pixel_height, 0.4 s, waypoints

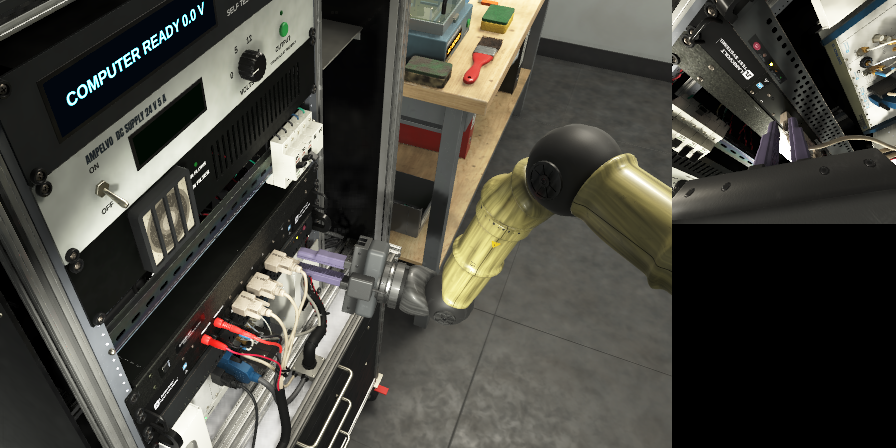R -45 687 639, -96 -7 27, -17 92 -35, 14. Camera 966, 0 69 72, 100 0 0

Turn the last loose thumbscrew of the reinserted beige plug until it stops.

R313261278500500500512
